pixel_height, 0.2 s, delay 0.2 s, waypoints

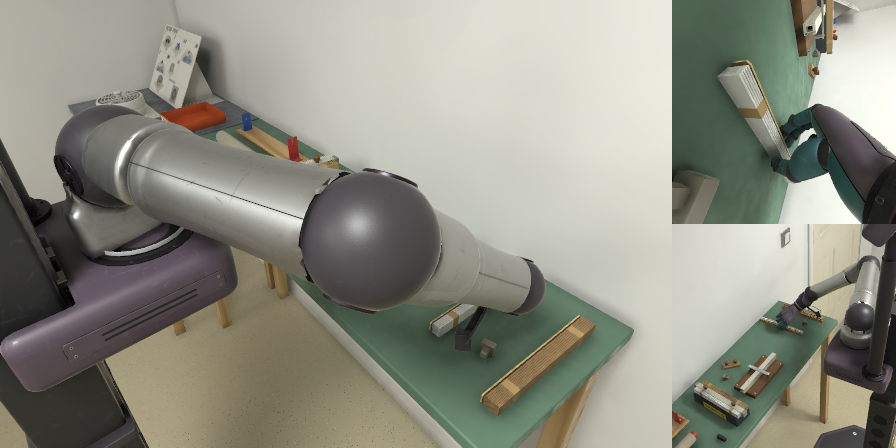R 246 574 609, 51 77 39, -60 -1 80, 19, tips 15 30 125, 24 65 125, 7 65 126, -10 40 66, -21 39 59. Base. Camera 594, -3 56 83, 100 5 0

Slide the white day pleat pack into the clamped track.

R484287032500499500482t501514495i499493498m499494497r500500496l501500497 B500500500
